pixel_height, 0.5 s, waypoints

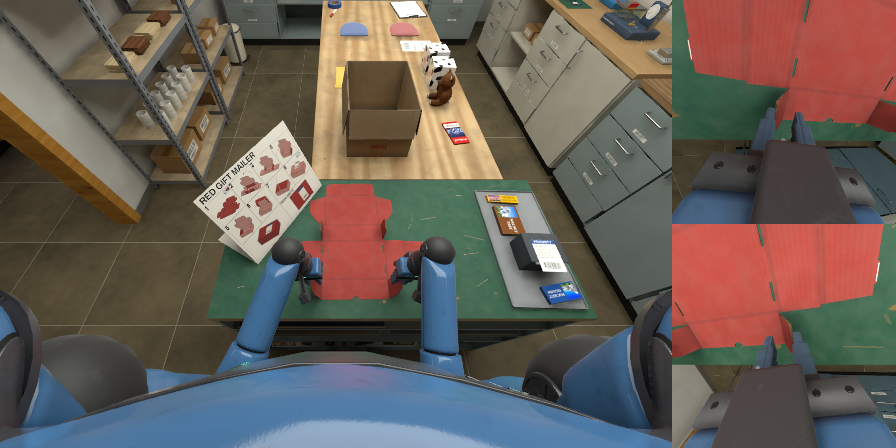R 197 772 284, -19 98 6, 98 19 1, 26. L -69 772 282, 20 98 6, 98 -20 0, 26. Base. Head 0 58. Camera 851, 0 85 53, 100 0 0

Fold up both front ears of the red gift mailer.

R375281049499500533489 L335281050499500467488 B500500500
